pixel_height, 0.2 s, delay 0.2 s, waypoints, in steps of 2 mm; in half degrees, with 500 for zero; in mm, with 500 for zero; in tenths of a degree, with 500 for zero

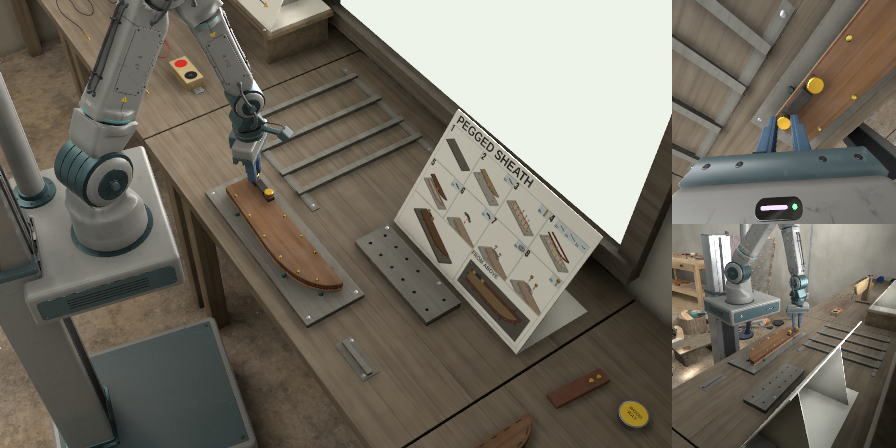R -197 1323 1325, 1 100 1, -26 1 -97, 18. Base. Camera 2190, -1 75 66, 100 1 0

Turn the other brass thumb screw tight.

R253172433500604501482 B500500499
